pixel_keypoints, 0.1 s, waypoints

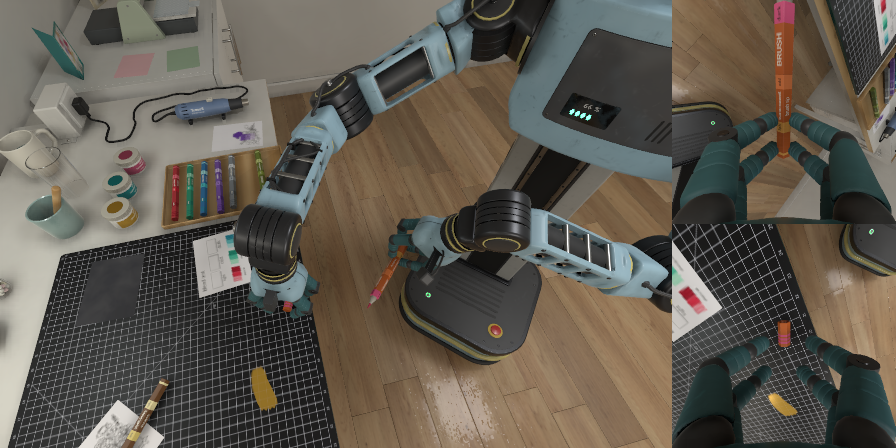R -91 137 586, -4 56 83, 98 17 -7, 37, tips 19 -23 131, 19 30 131, -19 22 131, -19 -22 131. L 127 50 629, -43 24 87, -73 -66 -18, 7, tips 19 11 130, 19 -12 130, -19 -12 130, -19 11 130. Camera 1378, -2 -57 -82

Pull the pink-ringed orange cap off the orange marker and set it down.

R459536462455585470483594462t500500500i500493500m500500500r500500500 L610518501561532501569542499t500474485i500542465m500542465r500460469
